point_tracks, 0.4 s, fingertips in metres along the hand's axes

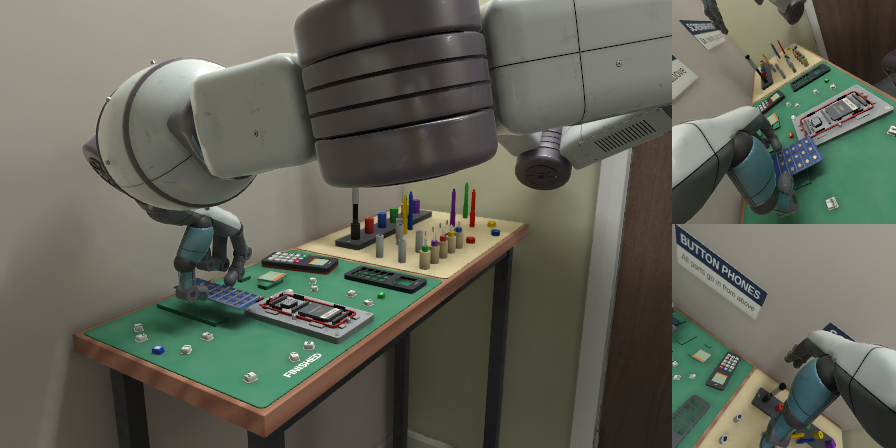R 80 -189 1068, 1 97 25, -87 -12 47, 119, tips 21 -14 152, 30 130 154, 6 130 155. L -179 102 837, 0 97 25, -47 22 -85, 26, tips 24 -26 134, 25 -90 136, 9 -55 82. Camera 1146, -1 -97 -25
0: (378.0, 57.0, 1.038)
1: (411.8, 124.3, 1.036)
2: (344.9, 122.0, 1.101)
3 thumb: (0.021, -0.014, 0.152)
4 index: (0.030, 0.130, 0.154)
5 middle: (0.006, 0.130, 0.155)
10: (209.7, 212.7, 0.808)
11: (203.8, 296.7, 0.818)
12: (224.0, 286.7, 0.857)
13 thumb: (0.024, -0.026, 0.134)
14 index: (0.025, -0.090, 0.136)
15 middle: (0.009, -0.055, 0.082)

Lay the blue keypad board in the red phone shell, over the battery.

0: (378.1, 56.9, 1.038)
1: (412.0, 124.2, 1.035)
2: (345.1, 121.9, 1.101)
10: (275.1, 211.9, 0.799)
11: (271.2, 294.9, 0.816)
12: (284.1, 288.3, 0.841)
13 thumb: (0.024, -0.029, 0.132)
14 index: (0.026, -0.086, 0.134)
